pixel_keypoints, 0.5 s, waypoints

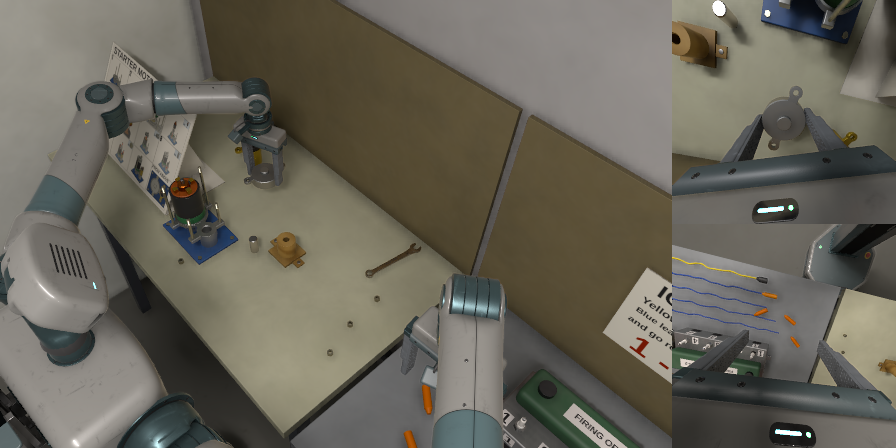R 168 269 937, -1 65 76, -72 -53 45, 128. L -191 -132 1591, 0 65 76, -89 -35 29, 74. Base. Camera 1202, 1 -65 -76

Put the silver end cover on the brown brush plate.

R616697500 L374325388366378393397391396 B500500500
